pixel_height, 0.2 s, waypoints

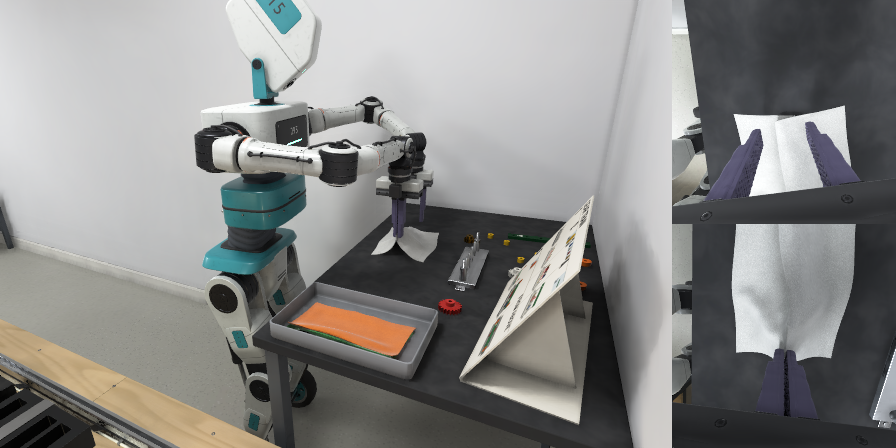R 176 461 1145, 0 100 0, 89 0 -46, 2. L 250 481 1338, 0 100 0, 94 0 -34, 56. Base. Camera 538, -1 35 94, 100 3 0

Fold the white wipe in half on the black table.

R397232077500500500499 L410220045500504500496 B500500500
